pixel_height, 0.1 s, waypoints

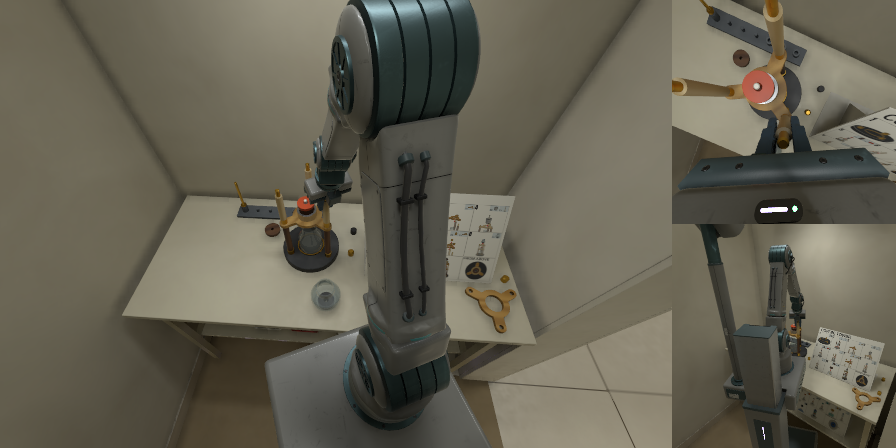R -30 578 525, -11 96 25, 91 0 42, 19. Base. Head -19 52. Camera 861, 0 79 62, 100 0 0

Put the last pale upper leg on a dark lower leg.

R324203284501500501540 B500500500
